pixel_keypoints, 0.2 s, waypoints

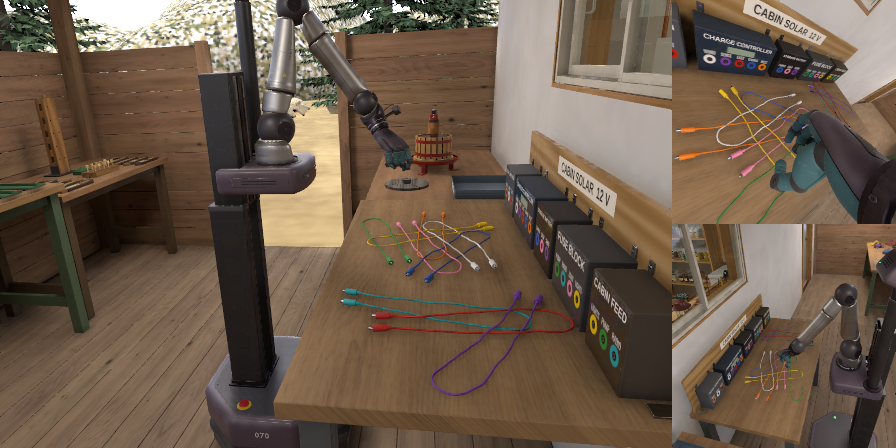R 196 -165 1473, 12 92 37, 58 23 -78, 17, tips 17 24 107, 17 68 108, 6 43 74, -10 40 66, -21 39 60. Base. Camera 1309, -5 -95 -32

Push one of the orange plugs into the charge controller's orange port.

R550378495554433493558435495t501506500i501495500m500500501r500500500l500500500 B500500500
